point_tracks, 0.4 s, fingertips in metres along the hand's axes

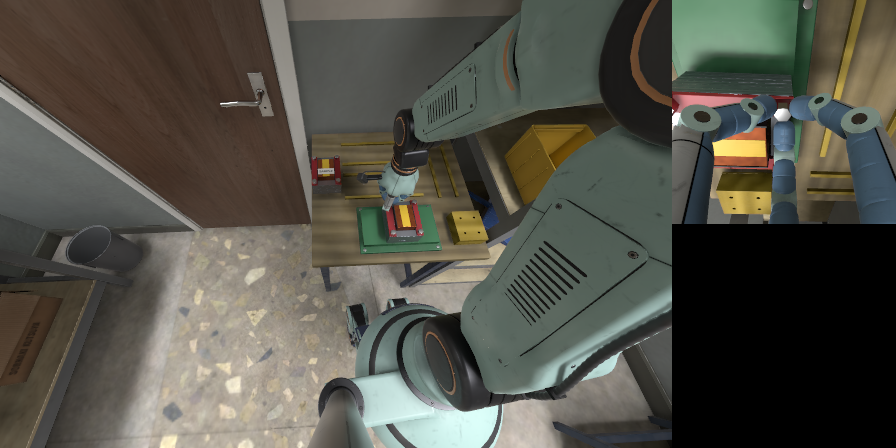R 152 -66 635, 0 42 91, 43 -82 38, 13, tips 0 -15 146, 12 7 146, -12 7 146. Base. Camera 1492, 0 -42 -91
0: (399.4, 173.2, 0.526)
1: (386.5, 204.2, 0.628)
2: (390.4, 195.2, 0.641)
3 thumb: (0.000, -0.015, 0.146)
4 index: (0.012, 0.007, 0.146)
5 middle: (-0.012, 0.007, 0.146)
base: (0.000, 0.000, 0.000)

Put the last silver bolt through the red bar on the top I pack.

0: (406.7, 158.7, 0.486)
1: (388.4, 202.2, 0.579)
2: (398.9, 177.6, 0.611)
3 thumb: (0.000, -0.044, 0.147)
4 index: (0.039, 0.023, 0.147)
5 middle: (-0.039, 0.023, 0.146)
